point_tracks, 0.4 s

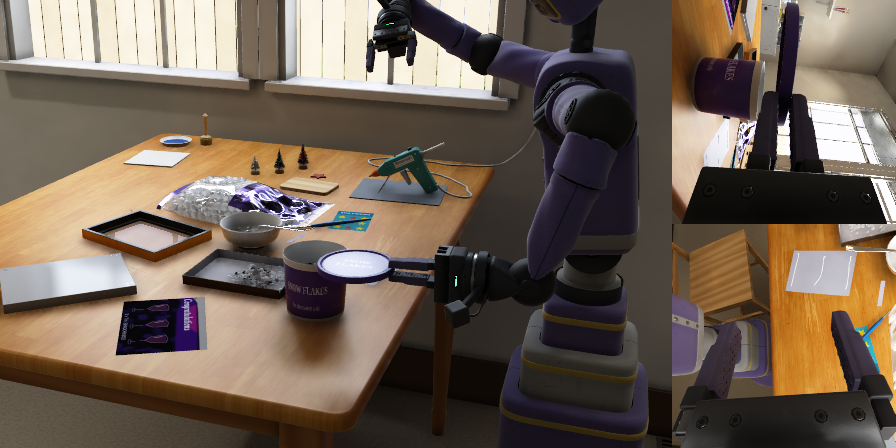R 101 -306 1595, -12 81 -57, -94 10 34, 68. L 85 63 1157, -96 -7 27, -2 -94 -33, 9. Camera 580, 1 -94 -34
0: (393.9, 18.0, 1.664)
1: (411.5, 56.9, 1.580)
2: (366.7, 64.6, 1.610)
10: (485.5, 277.0, 1.125)
11: (397.1, 259.2, 1.153)
12: (396.9, 278.6, 1.162)

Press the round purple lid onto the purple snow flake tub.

0: (393.6, 18.0, 1.664)
1: (411.1, 57.0, 1.580)
2: (366.4, 64.7, 1.610)
10: (465.9, 241.8, 1.200)
11: (383.2, 230.6, 1.230)
12: (383.6, 243.5, 1.237)
